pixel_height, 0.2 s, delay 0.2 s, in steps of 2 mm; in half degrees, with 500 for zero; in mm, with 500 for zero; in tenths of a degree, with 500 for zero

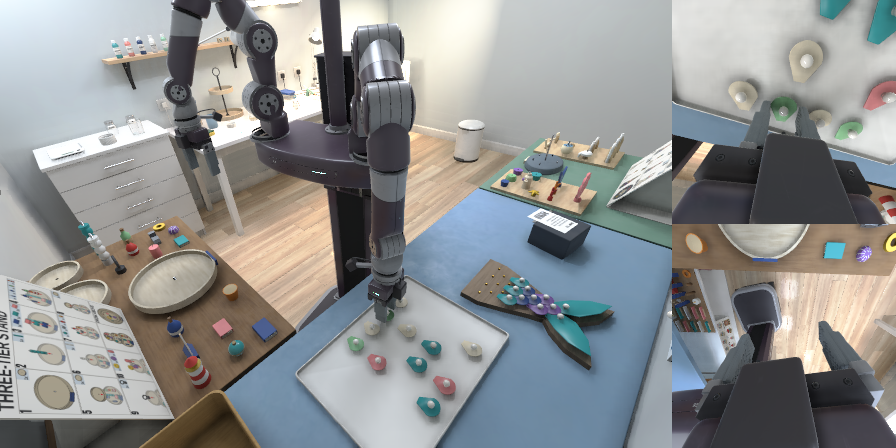R -434 390 884, 0 100 0, -83 0 56, 94. L 77 659 529, 0 100 0, -58 0 -81, 38. Base. Camera 1489, -4 58 81, 100 8 0

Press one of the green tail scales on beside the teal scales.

R203167550 L385309415500500500462 B500500500
